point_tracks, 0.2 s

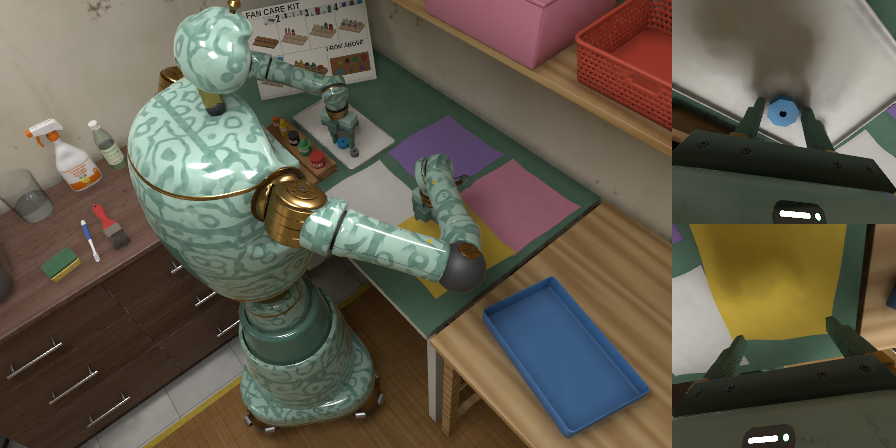R 248 12 1364, 14 60 79, 59 59 -56, 110. L 24 -265 1748, 15 60 78, 84 33 -42, 51. Base. Camera 1237, -14 -60 -79
0: (433.7, 197.3, 1.269)
1: (416.3, 212.9, 1.400)
2: (452.1, 243.6, 1.328)
10: (337.2, 112.2, 1.654)
11: (352.1, 143.7, 1.733)
12: (333.3, 137.7, 1.763)
base: (0.000, 0.000, 0.000)

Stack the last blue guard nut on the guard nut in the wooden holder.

0: (433.7, 197.4, 1.269)
1: (416.3, 213.0, 1.400)
2: (452.1, 243.6, 1.328)
10: (337.1, 112.4, 1.655)
11: (352.1, 143.8, 1.734)
12: (333.3, 137.8, 1.764)
